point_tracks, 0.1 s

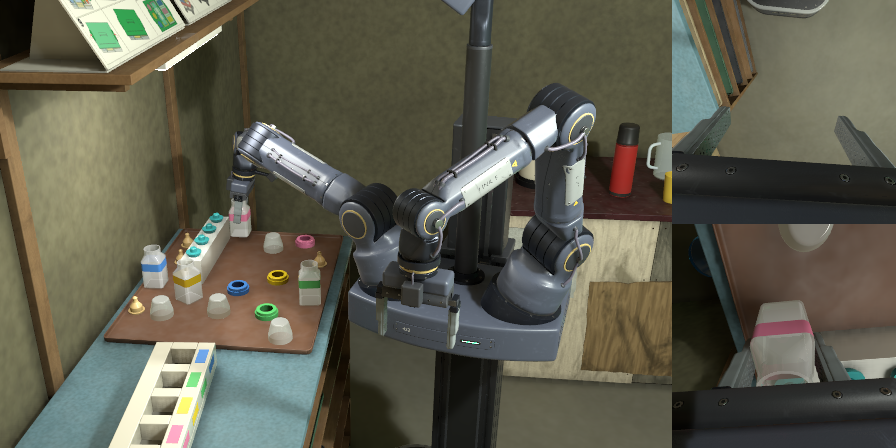R -282 -27 2225, -14 89 43, -13 41 -90, 54. L 137 187 1296, 2 91 41, 93 14 -34, 110. Base. Camera 988, -1 -91 -41
0: (242.6, 176.4, 2.174)
1: (242.0, 209.0, 2.258)
2: (235.9, 219.1, 2.192)
10: (417.4, 270.2, 1.247)
11: (452.7, 339.6, 1.274)
12: (379.3, 325.2, 1.319)
base: (0.000, 0.000, 0.000)

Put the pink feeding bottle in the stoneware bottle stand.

0: (239.7, 166.4, 2.131)
1: (238.9, 200.2, 2.214)
2: (232.9, 209.7, 2.151)
10: (417.5, 270.4, 1.246)
11: (452.8, 339.8, 1.274)
12: (379.4, 325.3, 1.318)
